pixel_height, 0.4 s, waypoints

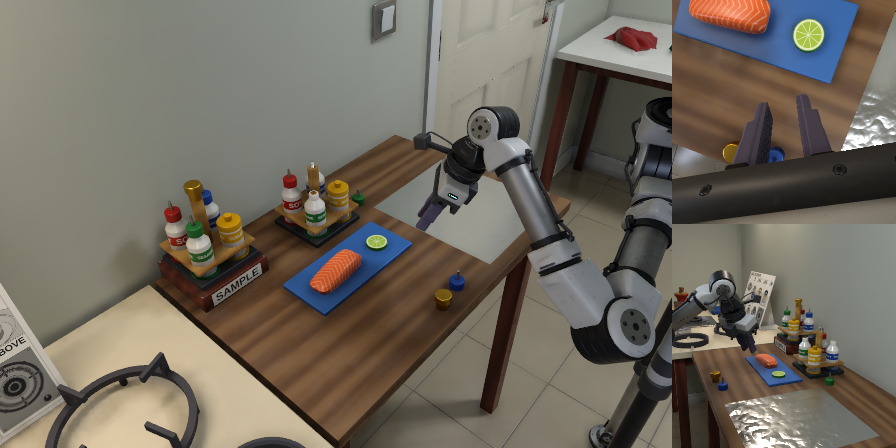R 136 609 785, -44 89 10, 22 0 98, 25. Base. Camera 735, -3 62 79, 100 5 0

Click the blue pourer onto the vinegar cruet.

R467244100500501498500 B500500500
